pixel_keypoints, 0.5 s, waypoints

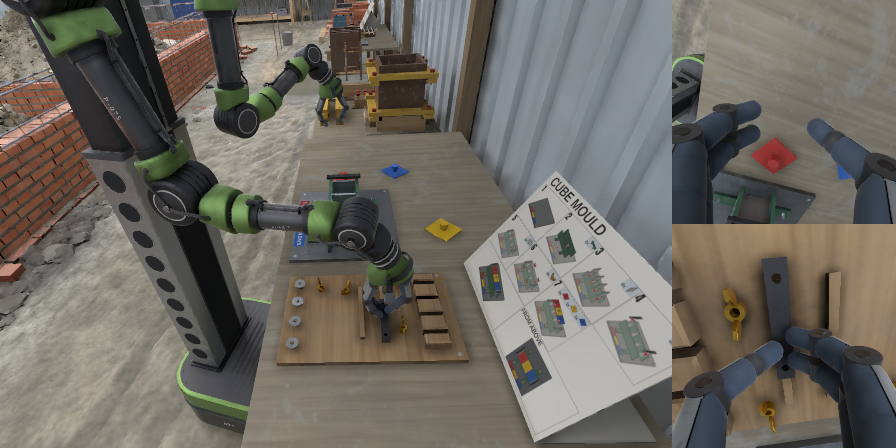R 104 181 757, -2 80 60, -100 -3 2, 3, tips 0 -10 144, 12 10 146, -12 10 146. L -13 -388 1322, 6 80 60, 97 -19 17, 39, tips 0 29 145, 12 -27 147, -12 -28 147. Base. Camera 1500, -6 -80 -60

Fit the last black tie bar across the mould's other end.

R554542466551606469544606469t500510495i500492496m500491496 Lt500501500i500500500m500500500 B500500500
